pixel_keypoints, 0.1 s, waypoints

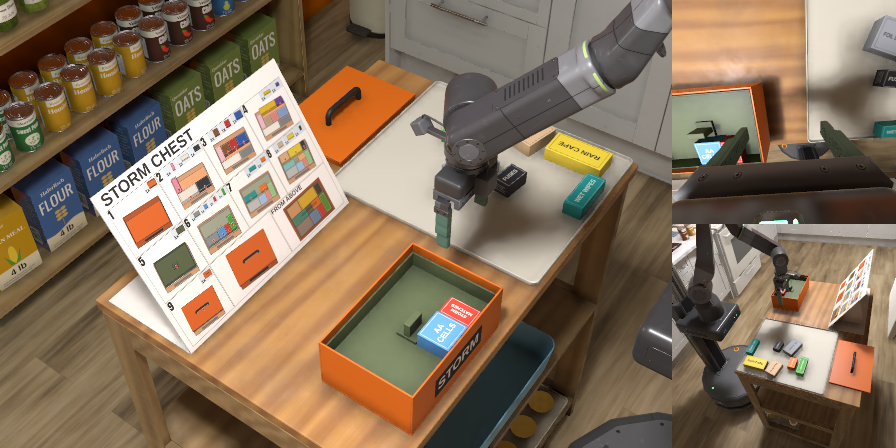R 199 -9 1492, 4 70 71, 60 -59 54, 102. Camera 1215, -4 -70 -71

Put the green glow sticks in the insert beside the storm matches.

R631313571607428569645368566
